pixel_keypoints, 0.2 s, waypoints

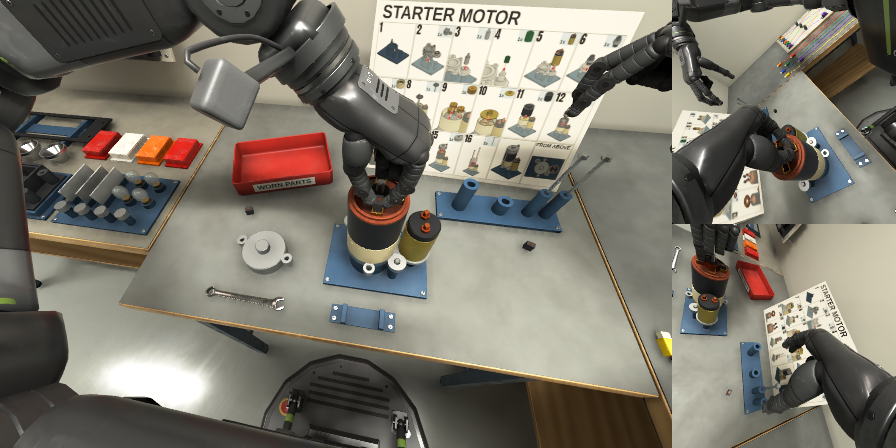R 341 -119 309, 2 54 84, -71 -58 39, 92, tips 15 -7 124, 23 100 125, 6 100 125, -10 40 66, -22 39 60. L 51 -31 308, 4 55 83, -98 -13 14, 0, tips 15 -37 124, 16 -56 125, 7 -44 66, -10 -41 59, -22 -41 54. Base. Camera 1267, -3 -54 -84

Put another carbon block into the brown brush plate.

R894151500850381497737317503t500500500i500501500m500500500r500500500l500500500 L557319512t501494498i501506498m500500500r500500501l500500500 B500500500
